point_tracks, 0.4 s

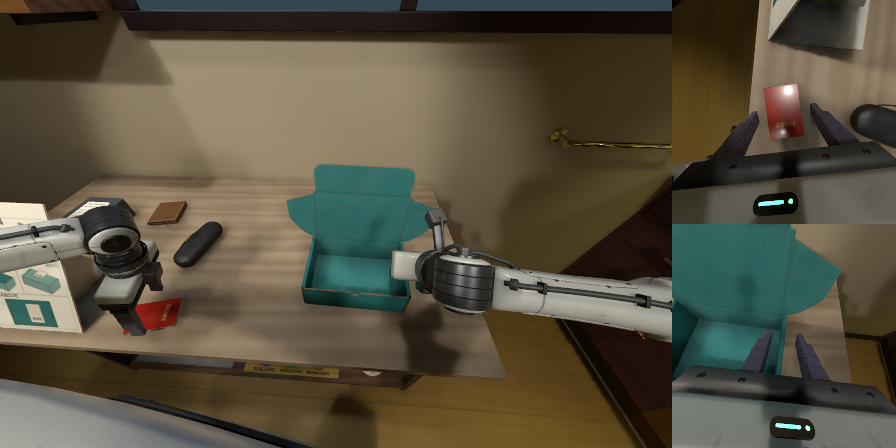R 173 78 536, 7 2 100, 100 7 -7, 44. L -436 193 519, -30 71 63, -19 -70 69, 96. Base. Head 12 45. Camera 548, 0 -71 -71
0: (423.7, 263.5, 0.416)
1: (393.7, 254.6, 0.538)
2: (420.9, 256.7, 0.534)
10: (133.1, 277.6, 0.443)
11: (156.0, 284.3, 0.559)
12: (136.3, 332.3, 0.479)
base: (0.000, 0.000, 0.000)
head: (0.209, 0.785)

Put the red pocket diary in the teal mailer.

0: (423.7, 263.6, 0.416)
1: (393.7, 254.7, 0.538)
2: (420.9, 256.7, 0.534)
10: (140.9, 285.1, 0.462)
11: (161.9, 290.2, 0.578)
12: (143.4, 337.3, 0.498)
head: (0.208, 0.784)
